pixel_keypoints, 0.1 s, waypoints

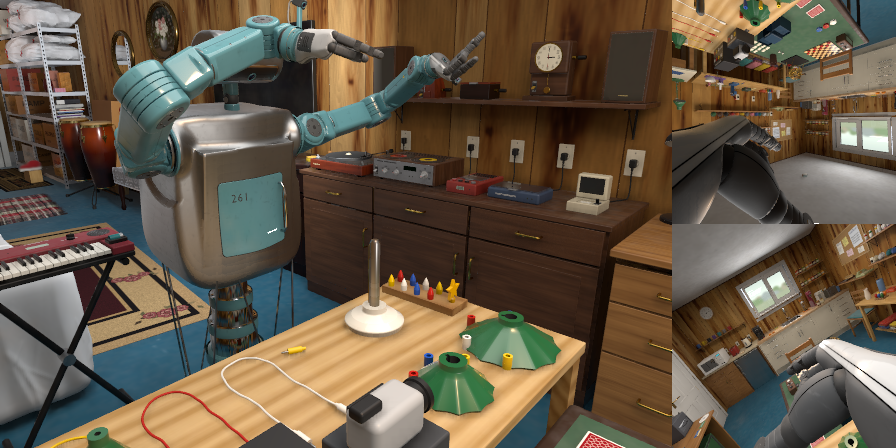R 63 -313 918, 95 23 23, 17 26 -95, 72, tips 15 -12 123, 15 105 124, 6 44 75. L 329 -409 1145, 59 -37 -72, 32 -71 63, 72, tips 15 12 123, 15 -105 124, 6 -43 74. Base. Camera 1345, -2 -96 -29

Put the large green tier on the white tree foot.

R471219500527251497538248503t500500500i501500501m500500500 L617283493669263526662244513t500500500i501500501m500500501 B500500500
